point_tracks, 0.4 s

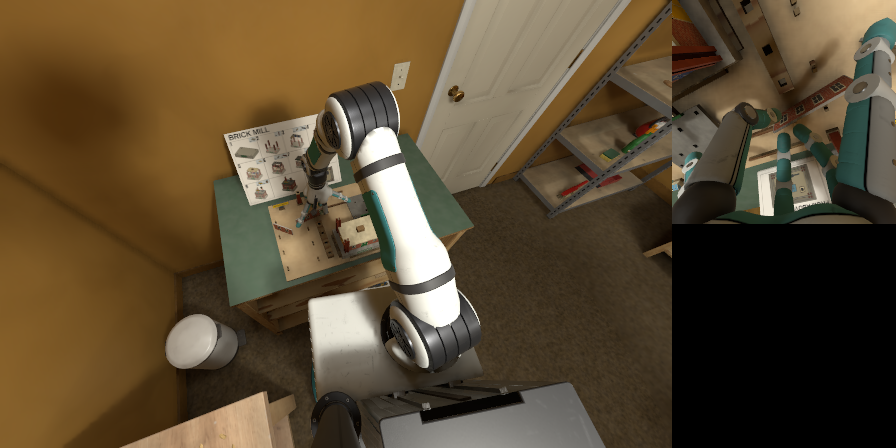R -65 -64 1016, 0 51 86, -51 -74 44, 23, tips 0 -19 147, 109 -35 132, 12 16 147, -11 16 147, -112 -37 129. Base. Camera 920, 0 -51 -86
0: (316.6, 188.0, 0.913)
1: (321.1, 210.8, 1.007)
2: (316.0, 203.1, 1.026)
3: (0.000, -0.019, 0.147)
4: (0.109, -0.035, 0.132)
5: (0.012, 0.016, 0.147)
6: (-0.011, 0.016, 0.147)
7: (-0.112, -0.037, 0.129)
base: (0.000, 0.000, 0.000)

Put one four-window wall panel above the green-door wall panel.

0: (314.2, 186.6, 0.918)
1: (318.4, 209.2, 1.012)
2: (313.8, 202.1, 1.030)
3: (0.000, -0.018, 0.147)
4: (0.113, -0.036, 0.128)
5: (0.011, 0.015, 0.147)
6: (-0.010, 0.014, 0.147)
7: (-0.113, -0.037, 0.129)
